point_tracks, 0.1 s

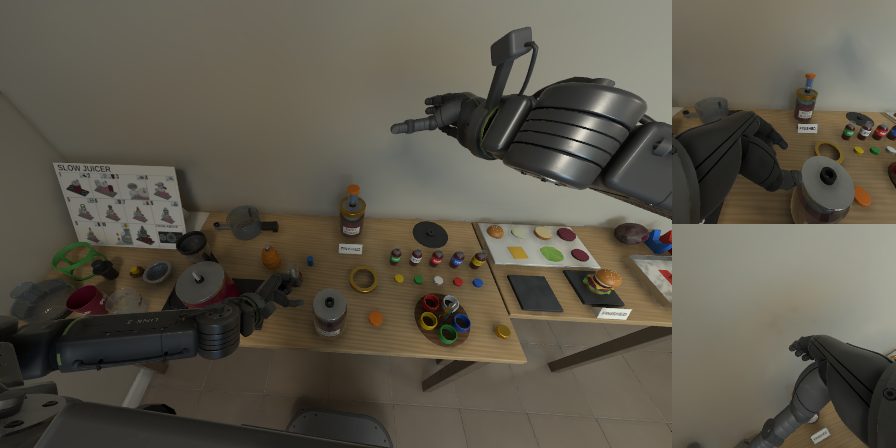R 114 -163 368, -76 -16 63, 59 -55 59, 81, tips 13 -25 95, 18 101 97, 3 102 98, -11 102 95, -24 99 77. L -90 164 584, 68 36 63, 21 74 -64, 20, tips 12 -16 105, 12 -62 106, 6 -36 62, -8 -34 56, -18 -33 50. Camera 748, 0 -66 -75
0: (506.8, 102.7, 0.293)
1: (395.8, 125.2, 0.339)
2: (423.5, 105.9, 0.398)
3: (0.013, -0.025, 0.095)
4: (0.018, 0.101, 0.097)
5: (0.003, 0.102, 0.098)
6: (-0.011, 0.102, 0.095)
7: (-0.024, 0.099, 0.077)
10: (252.2, 281.0, 0.508)
11: (298.3, 299.5, 0.571)
12: (296.5, 284.0, 0.597)
13: (0.012, -0.016, 0.105)
14: (0.012, -0.062, 0.106)
15: (0.006, -0.036, 0.062)
16: (-0.008, -0.034, 0.056)
17: (-0.018, -0.033, 0.050)

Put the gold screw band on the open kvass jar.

0: (477.4, 136.8, 0.340)
1: (386.1, 165.7, 0.393)
2: (410.4, 141.9, 0.452)
3: (0.013, -0.023, 0.096)
4: (0.018, 0.099, 0.098)
7: (-0.023, 0.099, 0.077)
10: (221.2, 276.8, 0.509)
11: (270.9, 299.4, 0.562)
12: (272.5, 283.3, 0.588)
17: (-0.018, -0.033, 0.049)
